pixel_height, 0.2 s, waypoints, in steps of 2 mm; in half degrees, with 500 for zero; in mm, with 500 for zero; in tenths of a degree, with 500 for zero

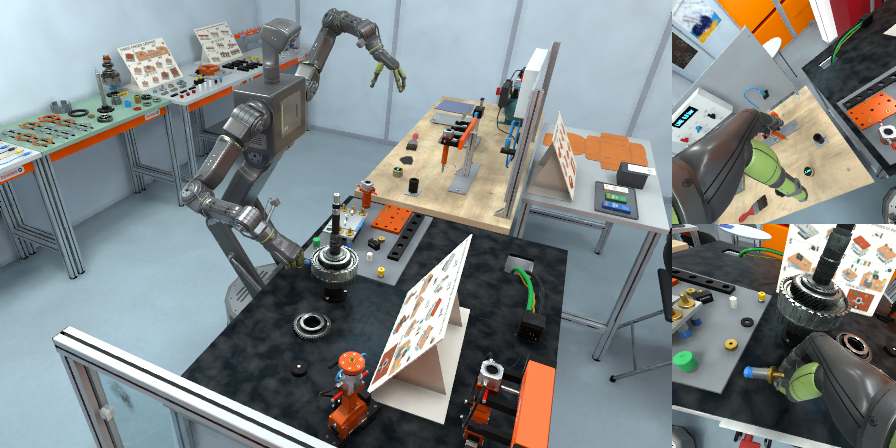R -99 928 1218, 21 92 34, 85 0 -53, 0, tips 15 37 124, 16 57 125, 7 45 63, -10 43 56, -22 41 51. L 213 550 1865, 0 100 0, -92 0 39, 96, tips 15 12 123, 21 -106 124, 4 -106 125, -13 -107 122, -28 -104 102. Base. Camera 1834, 2 54 84, 100 -3 0

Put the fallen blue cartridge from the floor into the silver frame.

R297257461485493509500t502513496i502487495m500500500r500500500l500500500 L386086642500500500500 B500500500
